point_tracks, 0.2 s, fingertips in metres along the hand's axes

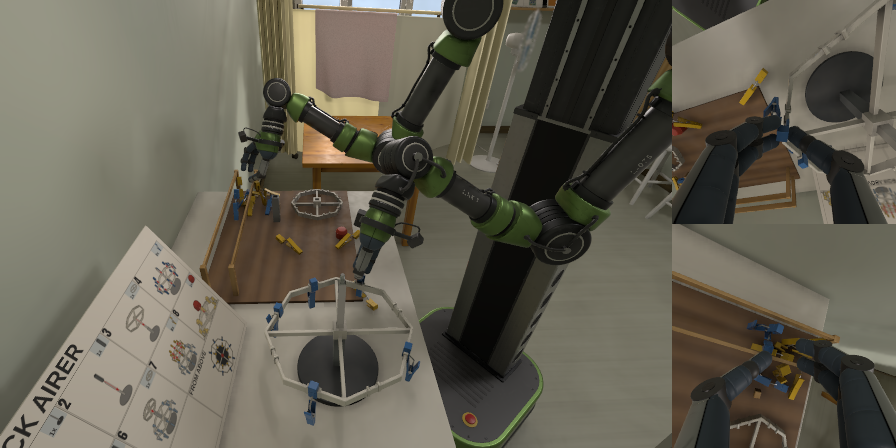R -250 -150 1087, -55 62 56, -39 -78 49, 26, tips 0 -22 145, 12 21 147, -12 21 147. L 50 91 746, -22 75 63, -35 54 -77, 6, tips 0 11 145, 12 -12 146, -12 -11 146. Base. Camera 662, 3 -81 -58
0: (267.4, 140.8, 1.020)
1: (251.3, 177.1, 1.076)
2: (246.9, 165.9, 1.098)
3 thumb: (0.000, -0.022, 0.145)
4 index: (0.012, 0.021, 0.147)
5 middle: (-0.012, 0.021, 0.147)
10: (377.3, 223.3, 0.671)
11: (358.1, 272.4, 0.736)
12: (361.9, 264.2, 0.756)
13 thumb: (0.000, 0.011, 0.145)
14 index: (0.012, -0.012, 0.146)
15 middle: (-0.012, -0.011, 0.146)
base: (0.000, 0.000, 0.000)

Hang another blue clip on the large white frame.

0: (260.3, 136.1, 1.043)
1: (246.2, 175.6, 1.081)
2: (244.9, 167.6, 1.116)
10: (377.4, 223.3, 0.671)
11: (358.6, 271.5, 0.738)
12: (361.5, 265.2, 0.754)
13 thumb: (0.000, 0.004, 0.142)
14 index: (0.012, -0.006, 0.144)
15 middle: (-0.012, -0.005, 0.144)
